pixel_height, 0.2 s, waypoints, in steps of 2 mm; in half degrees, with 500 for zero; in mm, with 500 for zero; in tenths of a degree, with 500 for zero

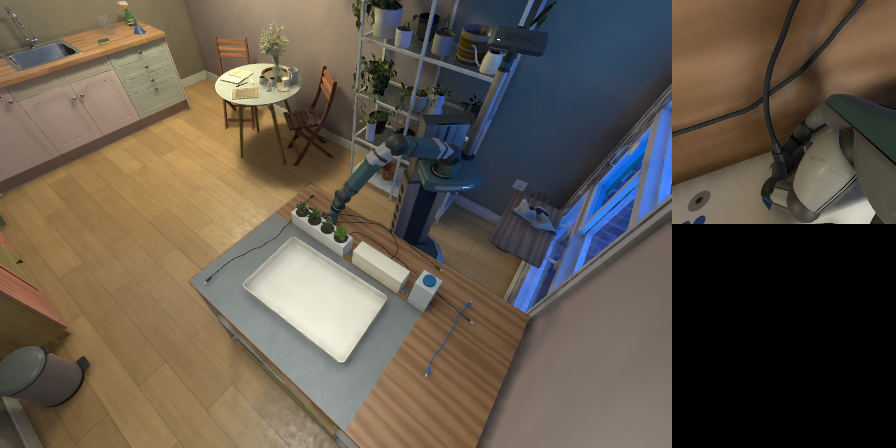R -64 1305 1081, -87 48 4, 46 85 -28, 2, tips 20 34 107, 18 57 107, 6 45 63. Base. Camera 2159, 1 77 63, 100 -2 0

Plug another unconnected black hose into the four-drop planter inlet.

R319220427499501501498t499513493i503486491m500500500 B500500500
